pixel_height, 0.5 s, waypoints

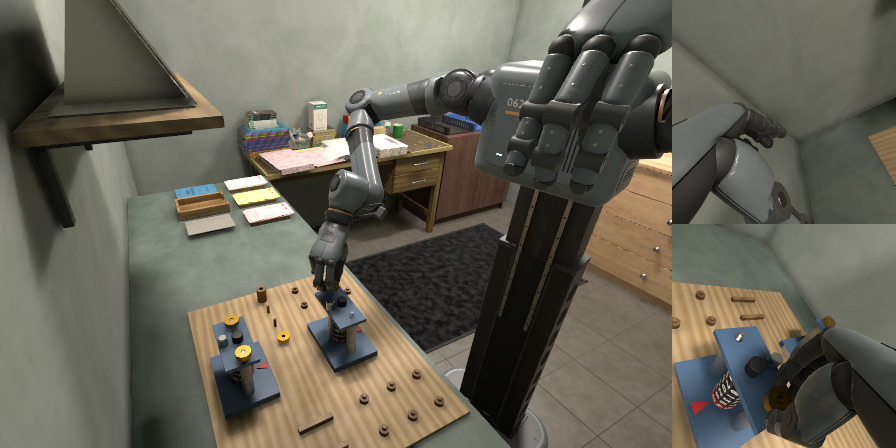R -2 522 670, 1 100 -1, -47 0 -88, 20, tips 17 27 123, 25 65 124, 6 62 123, -14 43 57. L 191 88 297, 0 100 0, 76 -1 65, 96, tips 17 13 122, 29 -106 123, 6 -107 125, -18 -107 121. Base. Camera 674, 1 48 88, 100 -1 0

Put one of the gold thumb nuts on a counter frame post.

R331282153500626499485t501516496i499490497m500492497r500500500 L564148586 B500500500
